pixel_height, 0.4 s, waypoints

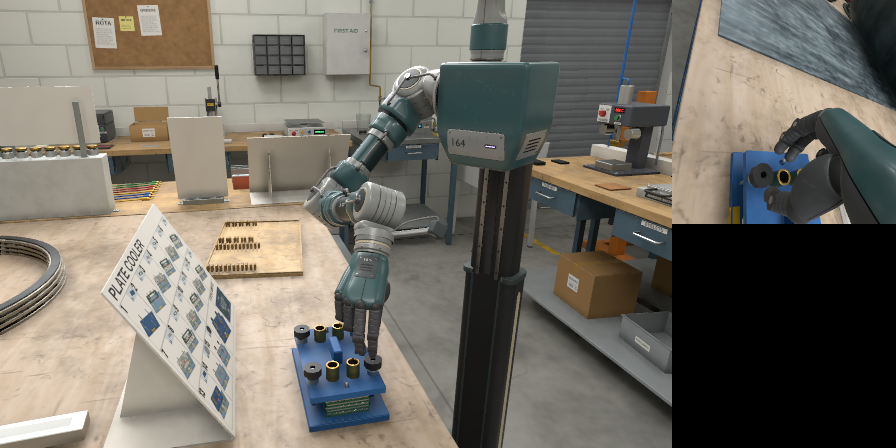R 55 424 669, -1 100 -1, -29 -2 -96, 36, tips 15 21 124, 24 73 125, 6 72 125, -10 40 66, -21 39 59. Base. Camera 545, 0 32 95, 100 0 0

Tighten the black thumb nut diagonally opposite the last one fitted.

R370355090500500500492t501508499i499496499m500496499r500500500l500500500 B500500500
